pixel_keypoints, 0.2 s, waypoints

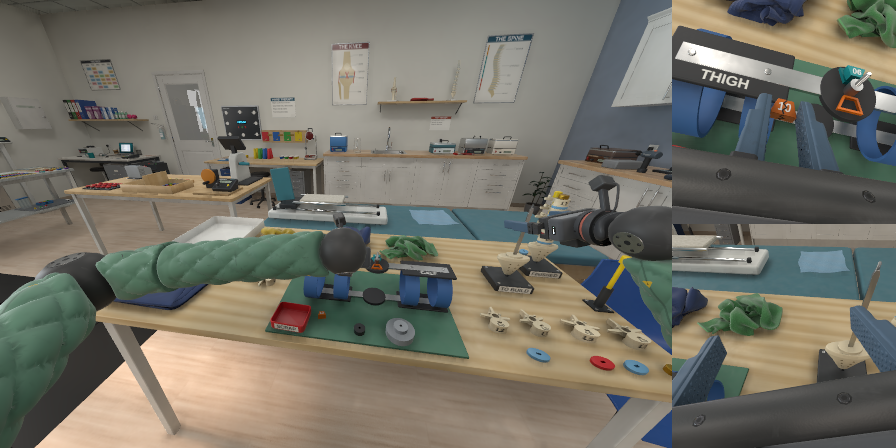R 498 -11 567, -5 -12 99, 98 -20 2, 110. L 34 100 622, 10 24 97, 99 5 -11, 23. Base. Camera 539, 0 -91 -41

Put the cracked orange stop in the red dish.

R749502500670500500718485500 L486552480499558486487556483 B500500500
